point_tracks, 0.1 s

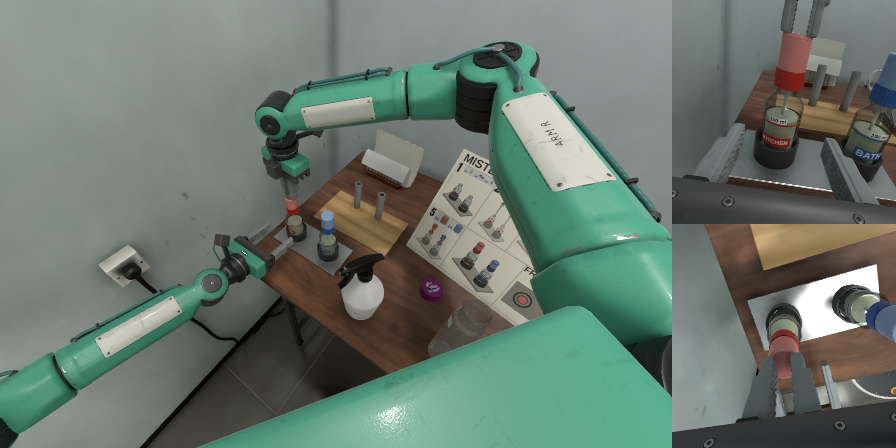R -115 -79 712, 0 65 76, 75 51 -43, 14. L -156 30 747, 58 -53 62, 81 44 -38, 73. Base. Head -18 49. Camera 670, 0 -65 -76
0: (283.0, 151.8, 0.621)
1: (285.0, 188.6, 0.720)
2: (294.2, 194.7, 0.705)
10: (240.6, 262.1, 0.673)
11: (289.3, 242.4, 0.730)
12: (263.8, 226.4, 0.765)
base: (0.000, 0.000, 0.000)
head: (-0.319, 0.861)

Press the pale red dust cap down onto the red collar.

0: (284.4, 159.6, 0.637)
1: (286.6, 195.0, 0.735)
2: (295.0, 200.7, 0.721)
10: (240.6, 261.8, 0.675)
11: (289.2, 242.3, 0.731)
12: (263.7, 226.3, 0.767)
